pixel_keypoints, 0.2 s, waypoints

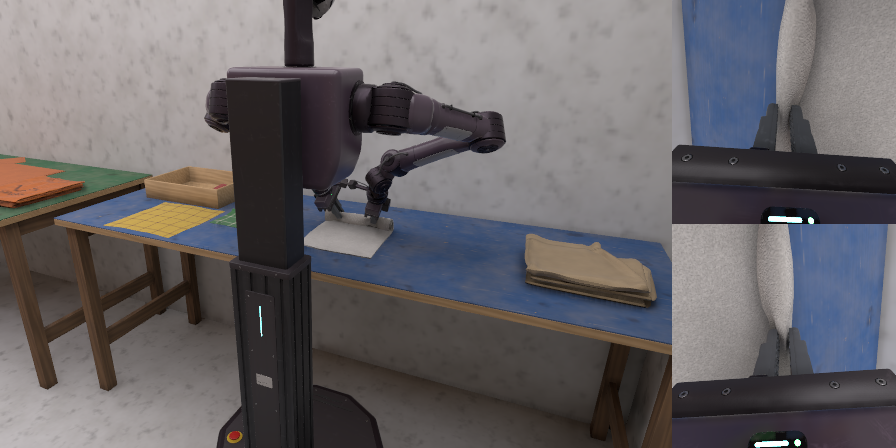R 133 -19 1580, 1 56 83, 33 -78 52, 10. L 13 -39 1632, 43 62 66, -34 78 -52, 13. Base. Camera 576, 0 -94 -35

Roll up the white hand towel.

R537467491536496499537489494 L486457491501488499502481494 B500500500
